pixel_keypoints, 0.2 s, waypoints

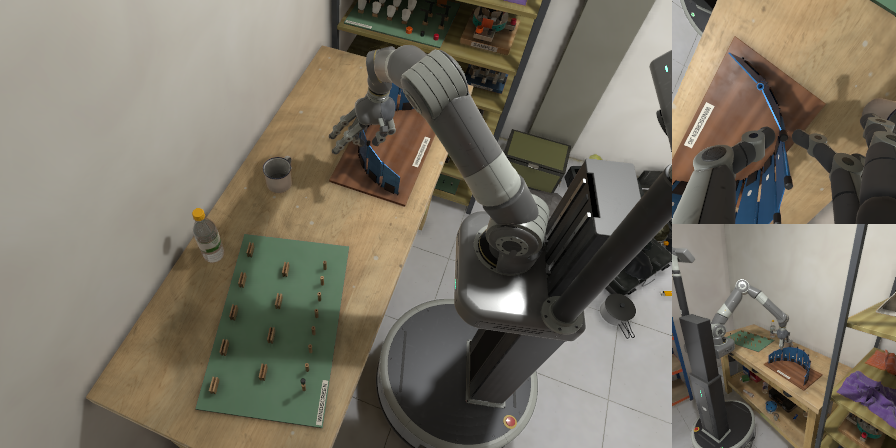R 99 -253 1573, -9 56 82, -98 8 -16, 22, tips 0 -24 176, 30 105 171, 0 21 178, -30 105 171. Base. Camera 1338, 0 -55 -83

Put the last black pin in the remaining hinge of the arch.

R537324491540368492524370492t500500500i500516489m500502500r500515489 B501500500
